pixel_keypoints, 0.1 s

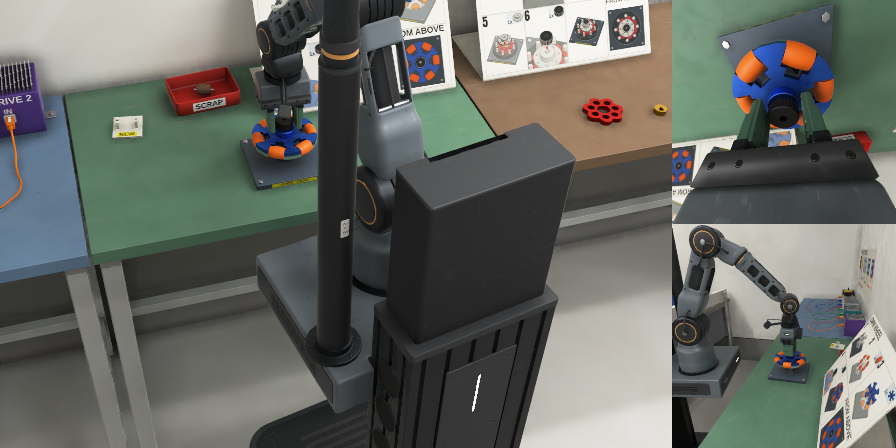R -100 -199 1835, -1 73 68, -97 17 -20, 41. Base. Camera 1207, 2 -73 -68

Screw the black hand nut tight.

R446266500458335505436354495 B500500500
